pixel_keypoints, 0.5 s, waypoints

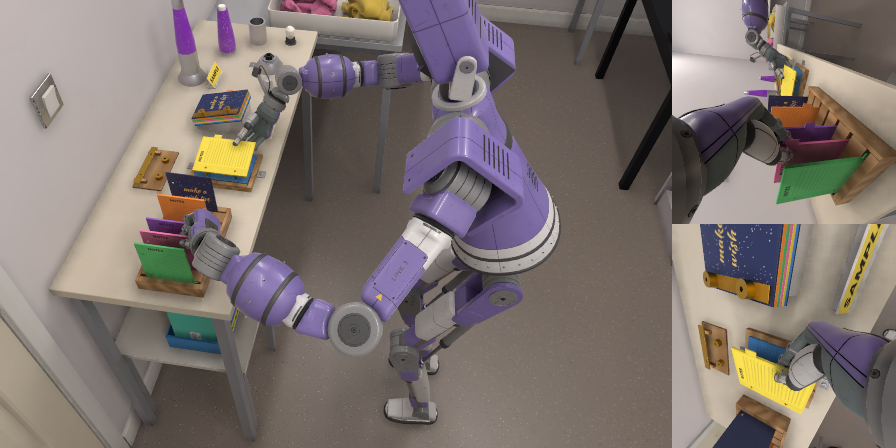R -269 -218 1612, -62 71 -34, -9 37 93, 0, tips 16 39 124, 22 53 126, 5 51 125, -12 49 121. L -326 32 1291, -72 23 66, -25 80 -55, 1, tips 15 -37 125, 24 -53 126, 7 -53 126, -10 -40 66. Base. Camera 2012, 2 -64 -77

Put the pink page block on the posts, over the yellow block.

R430339502401379502401384503t502533483i497478489m499493497r500497498 L383503501349525502352516499t505466481i495517491m498517489r500500495 B500500500
